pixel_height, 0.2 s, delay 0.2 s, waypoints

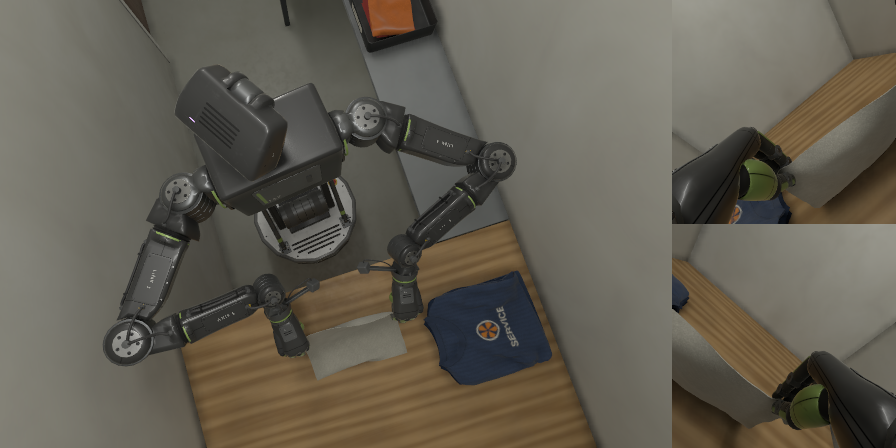R -85 998 -196, 9 95 -30, 36 -31 -88, 0, tips 16 38 125, 22 50 126, 5 45 124, -13 47 122, -28 49 109. L 169 1007 -117, 1 95 -31, -14 30 94, 0, tips 17 -42 125, 24 -53 126, 6 -47 126, -13 -47 122, -28 -49 109. Base. Camera 1218, 0 99 13, 100 0 0

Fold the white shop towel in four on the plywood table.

R300328193501500500501t504538480i496478489m500493496r500500500l500500500 L390299185504500501500t503463480i495521490m499511494r500500500l500499500 B500499499
